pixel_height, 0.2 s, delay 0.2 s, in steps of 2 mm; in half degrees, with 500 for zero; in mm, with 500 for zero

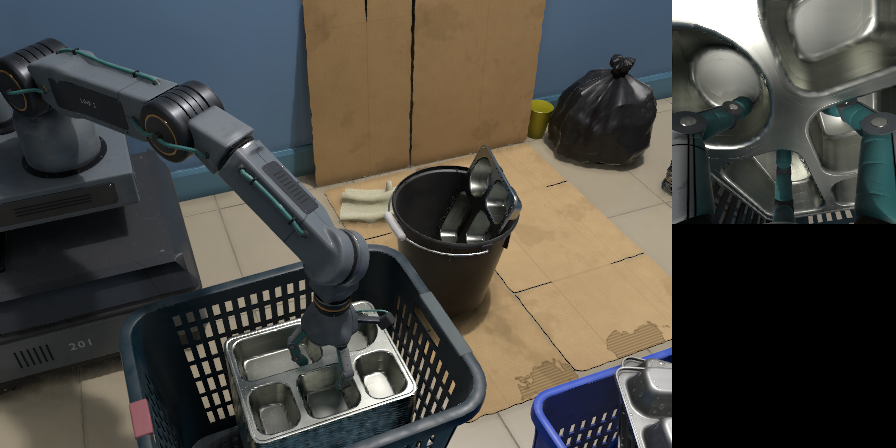R -14 914 685, -5 100 0, -52 -3 -85, 72, tips 0 -43 147, 40 25 147, -35 20 147. Camera 1173, 0 66 75, 100 0 0

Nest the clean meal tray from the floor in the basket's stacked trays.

R327330169500500498496t500503500i499497500m500500500
